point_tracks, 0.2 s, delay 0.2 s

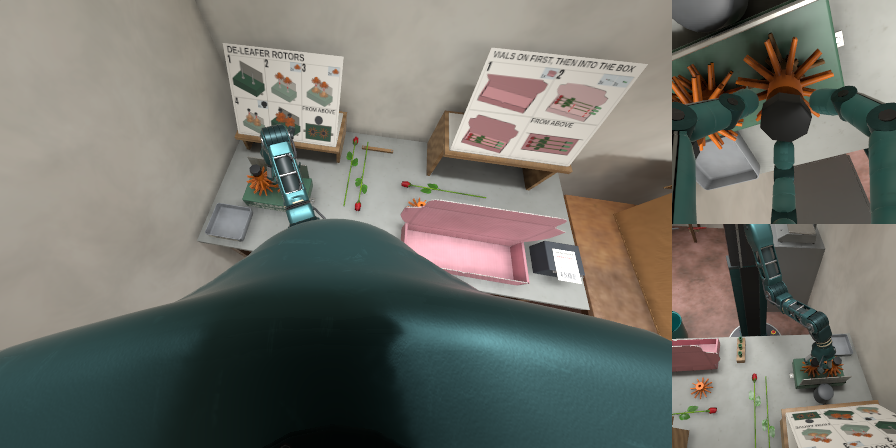R -189 -185 807, 0 37 93, 50 80 -32, 46, tips 0 -31 152, 27 16 152, -27 16 153. Base. Camera 863, 0 -38 -93
0: (274.2, 148.9, 0.696)
1: (278.8, 164.9, 0.818)
2: (286.6, 178.4, 0.796)
3: (0.000, -0.031, 0.152)
4: (0.027, 0.016, 0.152)
5: (-0.027, 0.016, 0.153)
base: (0.000, 0.000, 0.000)

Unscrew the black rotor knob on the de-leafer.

0: (274.5, 149.0, 0.696)
1: (279.7, 166.3, 0.816)
2: (286.2, 177.1, 0.798)
3: (0.000, -0.025, 0.152)
4: (0.023, 0.014, 0.152)
5: (-0.021, 0.012, 0.153)
